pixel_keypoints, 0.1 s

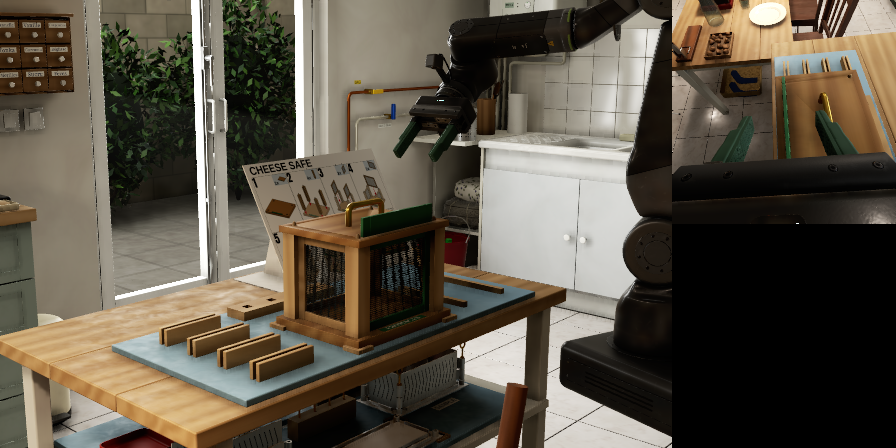R 145 -129 1608, -52 74 -41, -73 -14 67, 70. Base. Camera 535, 0 -98 -20

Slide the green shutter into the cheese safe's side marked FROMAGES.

done
